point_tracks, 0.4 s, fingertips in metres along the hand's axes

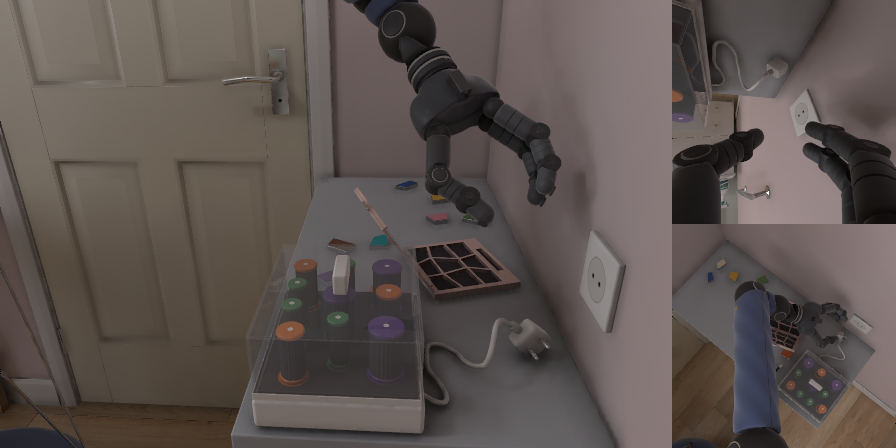R 201 -33 626, 40 84 -35, 91 -38 15, 52, tips 0 -38 176, 15 37 178, -15 37 178. Base. Camera 441, -3 -91 -41
0: (458.0, 115.1, 0.668)
1: (481.0, 206.4, 0.620)
2: (534.8, 183.6, 0.631)
3 thumb: (0.000, -0.038, 0.176)
4 index: (0.015, 0.037, 0.178)
5 middle: (-0.015, 0.037, 0.178)
base: (0.000, 0.000, 0.000)

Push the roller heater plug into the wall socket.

0: (449.7, 184.2, 0.711)
1: (477.0, 274.3, 0.667)
2: (527.8, 242.8, 0.655)
4 index: (0.015, 0.036, 0.178)
